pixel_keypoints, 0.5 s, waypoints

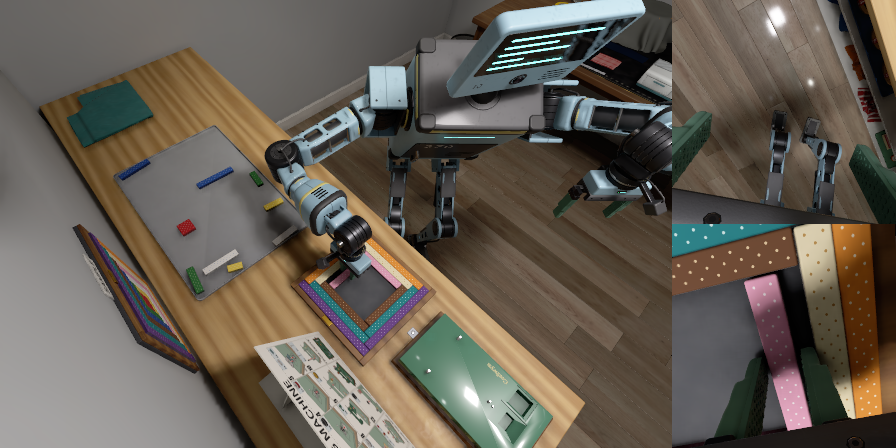R 36 137 1006, -2 54 84, -68 -62 39, 28. L 577 -29 808, -3 53 85, -100 0 -3, 110. Base. Camera 948, 3 -53 -85

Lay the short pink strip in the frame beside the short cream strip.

R519545487516574499507560490 B500500500
